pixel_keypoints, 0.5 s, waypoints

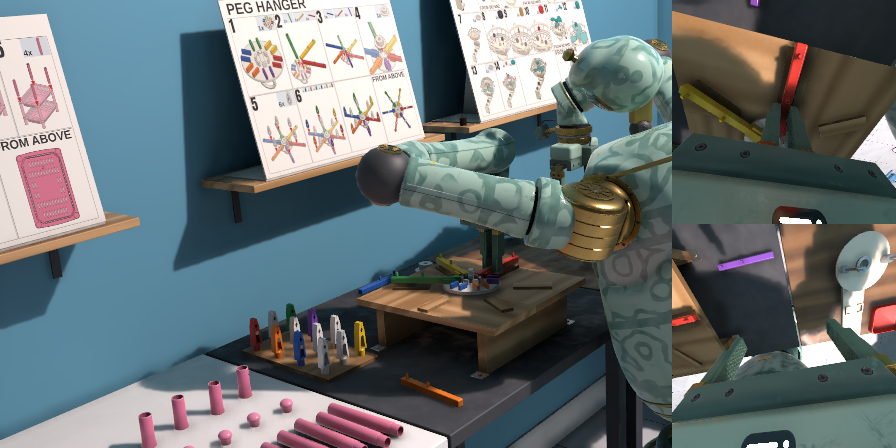R 479 -47 1742, 8 96 25, 69 -24 69, 110. L 291 74 1619, 6 96 26, 71 14 -69, 11. Base. Camera 610, -9 -97 -24

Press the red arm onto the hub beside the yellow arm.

R735376501720475500752454500 L653469501658564503649561498 B500500501
